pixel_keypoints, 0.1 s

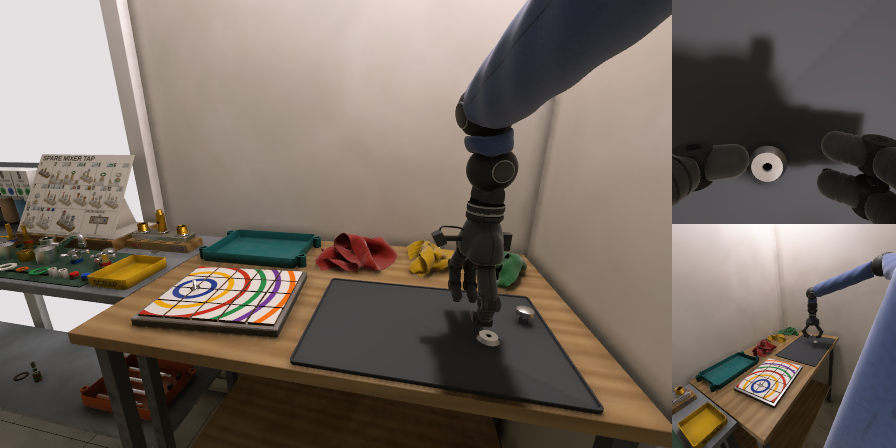R 254 160 595, -1 95 30, 9 -30 95, 51, tips 0 -37 161, 15 36 162, -15 36 162. Base. Camera 390, -1 -96 -29

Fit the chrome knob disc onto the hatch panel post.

R657557486655661490642630482t500500500i500500500m500500500 B500500500
